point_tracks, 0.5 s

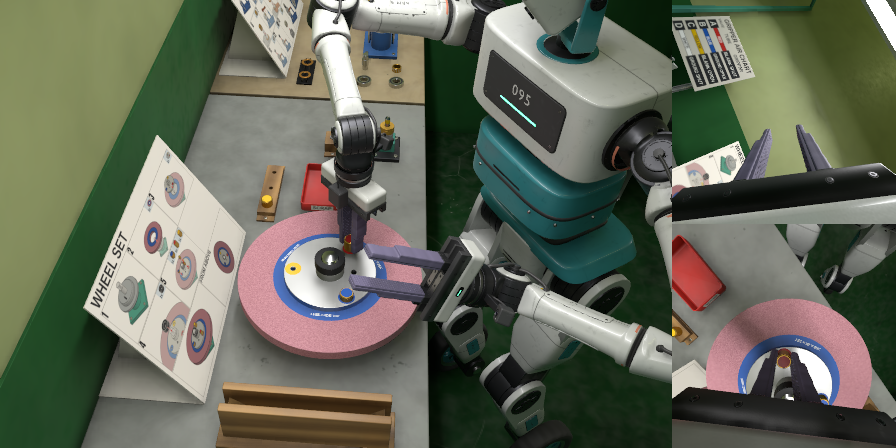R 29 33 1331, -1 70 72, 63 56 -54, 24. L 43 62 975, -88 -16 -45, 38 -80 -47, 45. Base. Camera 1102, 1 -70 -71
0: (351.8, 194.6, 1.245)
1: (343.1, 233.4, 1.342)
2: (357.6, 246.5, 1.319)
10: (435.0, 277.7, 1.028)
11: (375.3, 248.9, 0.960)
12: (356.6, 284.3, 0.990)
base: (0.000, 0.000, 0.000)

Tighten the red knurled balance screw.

0: (351.7, 194.7, 1.245)
1: (352.3, 236.6, 1.337)
2: (347.6, 243.3, 1.325)
10: (435.0, 277.7, 1.029)
11: (375.2, 249.0, 0.960)
12: (356.5, 284.3, 0.990)
